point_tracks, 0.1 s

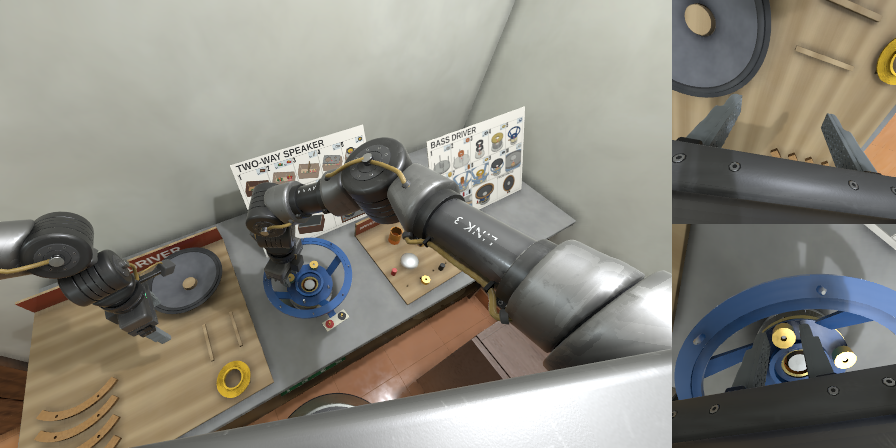R -127 144 764, 1 61 79, 35 -74 57, 33. L -402 217 631, 0 61 79, 55 66 -51, 88. Base. Camera 764, 0 -61 -79
0: (281.9, 252.1, 0.669)
1: (284.4, 283.8, 0.748)
2: (293.0, 267.3, 0.779)
10: (126.8, 297.3, 0.536)
11: (163.6, 339.2, 0.604)
12: (152.6, 299.5, 0.658)
base: (0.000, 0.000, 0.000)

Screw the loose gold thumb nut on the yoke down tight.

0: (281.9, 252.3, 0.669)
1: (289.7, 284.2, 0.747)
2: (287.9, 266.9, 0.780)
10: (127.0, 297.3, 0.536)
11: (163.7, 339.2, 0.604)
12: (152.7, 299.5, 0.659)
